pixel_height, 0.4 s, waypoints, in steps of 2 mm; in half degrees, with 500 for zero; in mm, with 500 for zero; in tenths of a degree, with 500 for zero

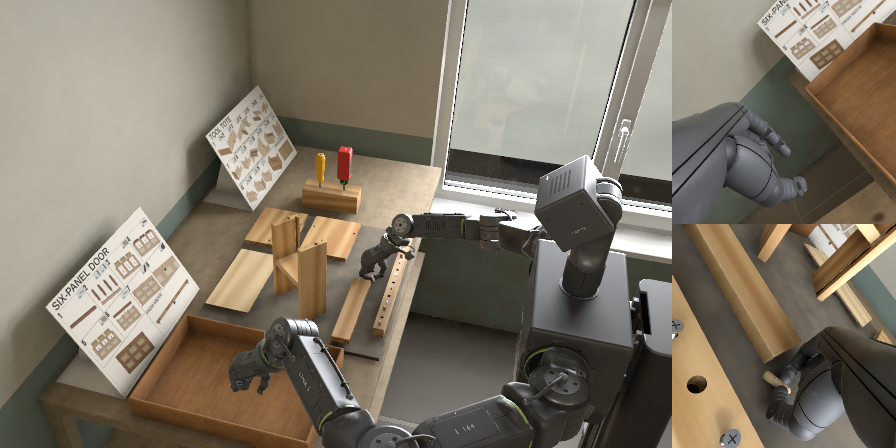R 126 1303 1529, 1 100 0, -99 1 -16, 0, tips 15 30 90, 16 46 91, 6 38 54, -8 35 48, -18 35 44. L -150 1031 883, 0 100 -1, 96 -1 -29, 14, tips 13 -21 104, 13 -58 106, 5 -36 63, -9 -34 56, -18 -33 50. Base. Camera 2134, 1 58 81, 100 -2 0

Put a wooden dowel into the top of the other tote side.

R372240488504499502500t500503499i500498499m500500500r500500500l500500500 L250386551500500500499t500500500i500500500m500500500r500500499l500500500 B500500500
